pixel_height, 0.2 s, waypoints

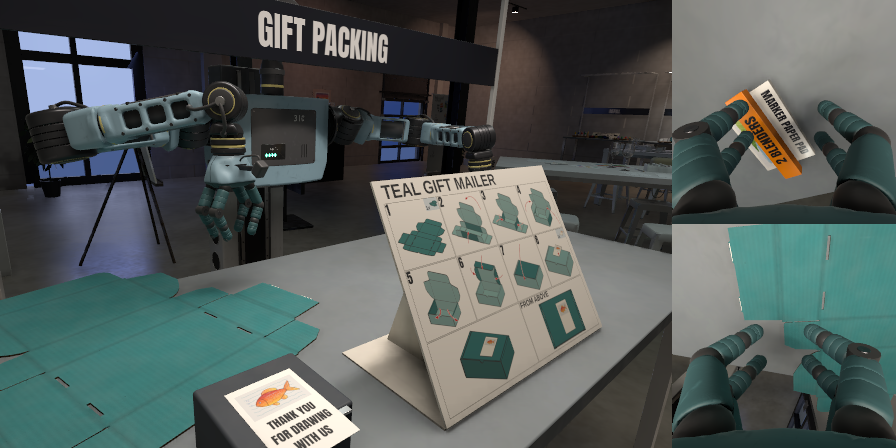R -181 213 736, 3 100 -4, -60 -1 -80, 39, tips 19 -28 131, 19 27 131, -19 27 131, -19 -27 131. L 416 274 1131, 16 99 -3, -98 15 -11, 67, tips 19 41 131, 19 -42 131, -19 -41 131, -19 42 131. Base. Camera 349, 1 26 97, 100 -3 0

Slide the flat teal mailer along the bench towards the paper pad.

R232228136500500500500i500500500m500500500r500500500 L475221075495556479479t500488500i500512500m500512500r500488500 B500500500
